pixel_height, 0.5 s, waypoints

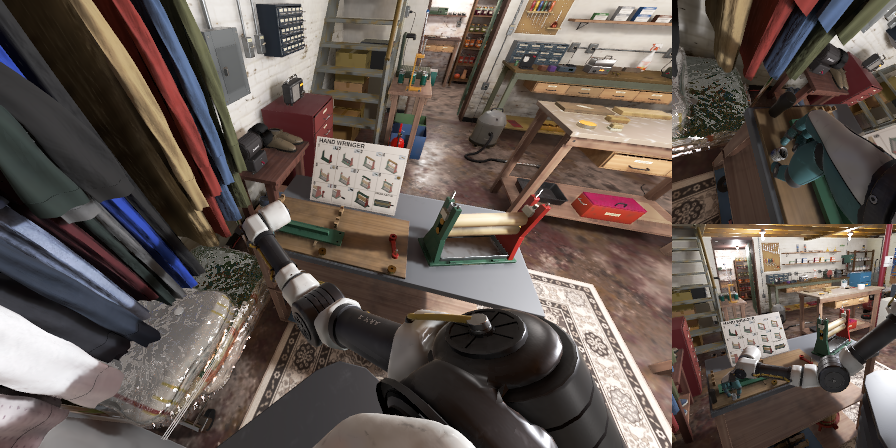R -228 638 549, 0 100 -1, -49 1 87, 17, tips 15 24 124, 15 70 125, 6 44 74, -10 40 66, -22 39 60. Base. Head -35 43. Camera 674, 1 71 70, 100 -2 0

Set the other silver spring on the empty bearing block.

R270237037500500500493t500504500i500496500m500500499r500500500l500500500 E500500
